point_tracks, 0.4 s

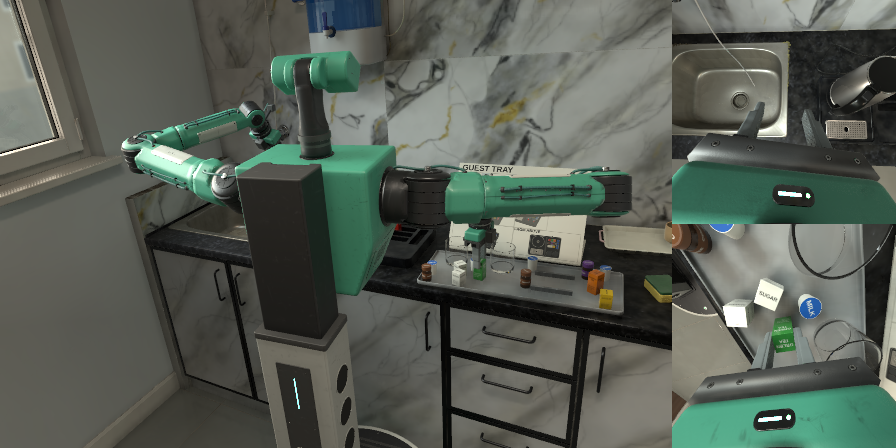R 434 115 1521, 10 91 39, 61 -37 70, 28. L -210 -256 1823, 32 51 80, 81 30 -51, 56. Base. Camera 804, -10 -91 -39
0: (478.6, 224.8, 1.474)
1: (475.0, 264.3, 1.504)
2: (481.5, 257.6, 1.538)
10: (262.6, 131.0, 1.728)
11: (285.0, 155.0, 1.804)
12: (269.3, 150.3, 1.843)
base: (0.000, 0.000, 0.000)

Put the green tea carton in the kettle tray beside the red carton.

0: (477.3, 200.2, 1.450)
1: (473.9, 240.7, 1.481)
2: (480.1, 234.7, 1.513)
10: (262.6, 131.0, 1.728)
11: (284.9, 155.0, 1.804)
12: (269.3, 150.3, 1.843)
